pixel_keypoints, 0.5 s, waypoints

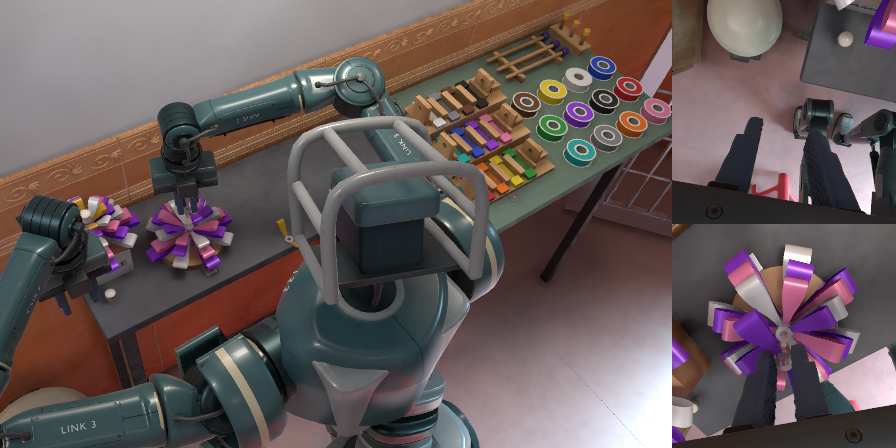R -276 -33 1307, -11 60 79, 95 -16 25, 14. L -404 120 1109, -11 60 80, 82 -40 41, 35. Base. Camera 1943, 11 -60 -79

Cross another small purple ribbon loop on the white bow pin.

R347415511344481511359477510 L230549500 B500500500
